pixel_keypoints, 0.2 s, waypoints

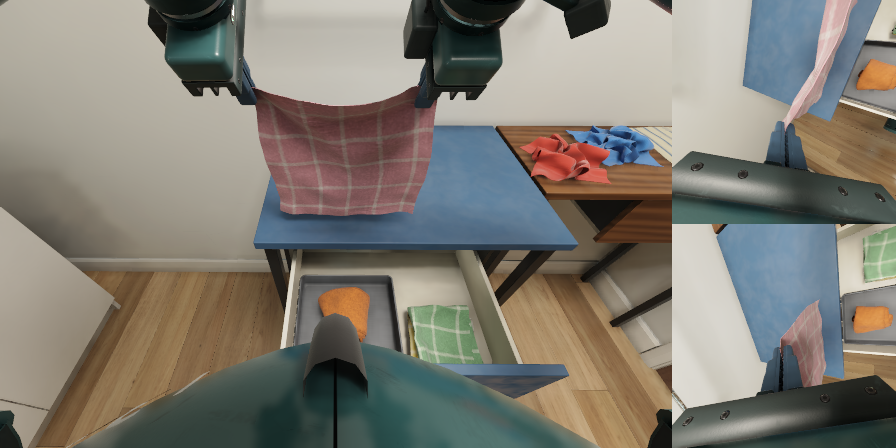R 110 -160 344, 1 16 99, -1 99 -16, 2. L -111 -164 344, 2 16 99, 0 99 -16, 2. Base. Head 0 48. Camera 592, 0 -67 -74

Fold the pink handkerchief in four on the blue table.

R634170497587293499588321496 L360162495409311497409292495 B500500500 E500500
